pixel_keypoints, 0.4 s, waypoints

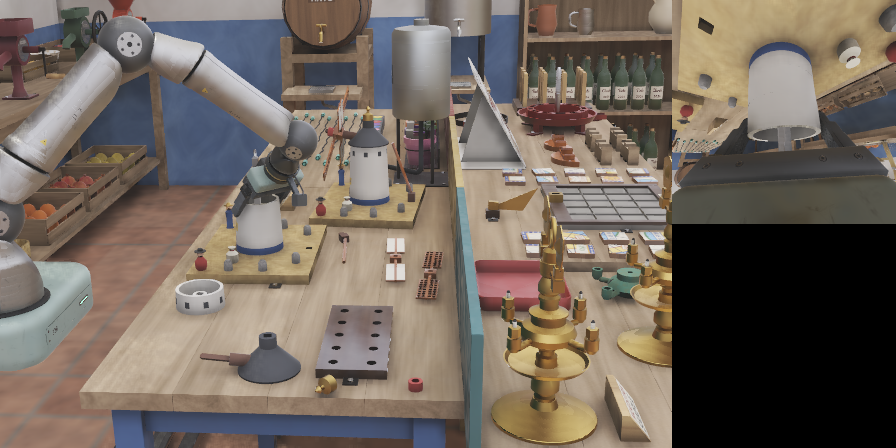R -166 -39 1879, -41 54 73, -77 21 -60, 91. Base. Camera 647, -3 -95 -31

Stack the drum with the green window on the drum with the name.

R441422500445463502396481498 B500500500
